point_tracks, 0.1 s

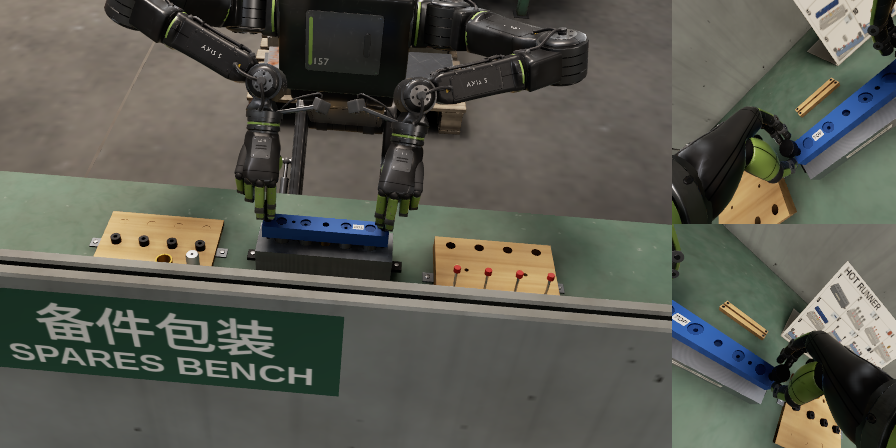R -126 -36 1401, -5 73 68, -6 68 -73, 30, tips 15 25 124, 24 70 126, 6 70 125, -10 41 64, -22 40 57. L 95 -17 1395, -4 73 68, 21 -66 72, 30, tips 15 -24 124, 23 -70 126, 6 -69 126, -10 -40 64, -21 -39 57. Base. Camera 1869, 4 -73 -68
0: (266.7, 151.9, 1.320)
1: (269.0, 194.7, 1.420)
2: (265.4, 212.5, 1.383)
3: (0.015, 0.025, 0.124)
4: (0.024, 0.070, 0.126)
5: (0.006, 0.070, 0.125)
6: (-0.010, 0.041, 0.064)
7: (-0.022, 0.040, 0.057)
10: (392.7, 162.8, 1.313)
11: (388.7, 205.0, 1.413)
12: (384.4, 222.9, 1.377)
13: (0.015, -0.024, 0.124)
14: (0.023, -0.070, 0.126)
15: (0.006, -0.069, 0.126)
16: (-0.010, -0.040, 0.064)
17: (-0.021, -0.039, 0.057)
base: (0.000, 0.000, 0.000)

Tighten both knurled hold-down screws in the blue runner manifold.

0: (265.3, 152.4, 1.320)
1: (263.1, 195.2, 1.419)
2: (269.6, 212.6, 1.385)
3: (0.015, 0.024, 0.124)
4: (0.024, 0.069, 0.126)
6: (-0.010, 0.041, 0.066)
7: (-0.021, 0.040, 0.059)
10: (391.9, 163.2, 1.312)
11: (383.1, 204.8, 1.413)
12: (389.0, 223.3, 1.377)
14: (0.024, -0.069, 0.125)
15: (0.006, -0.069, 0.125)
16: (-0.010, -0.040, 0.066)
17: (-0.020, -0.039, 0.058)
